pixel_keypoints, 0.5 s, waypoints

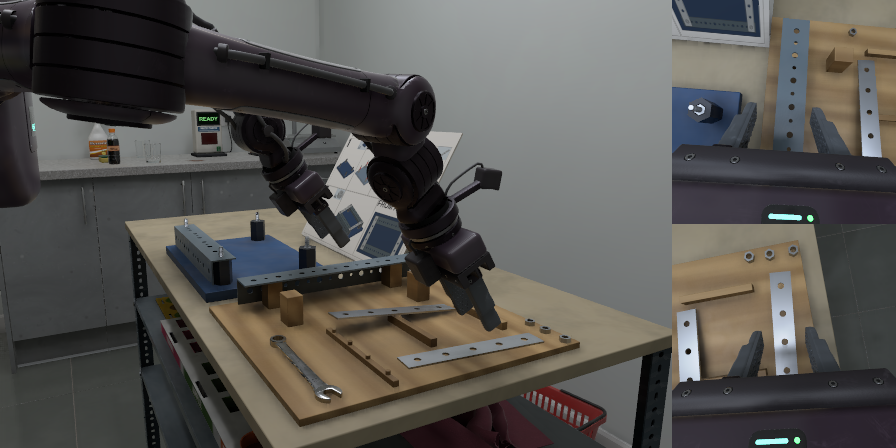R 174 108 683, 47 81 36, 37 19 -91, 46. L -8 16 895, 51 74 43, 45 19 -87, 60. Base. Camera 309, -1 -98 -20

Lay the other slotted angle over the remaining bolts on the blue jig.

R599512501 L459435491511529490489514491 B500500500
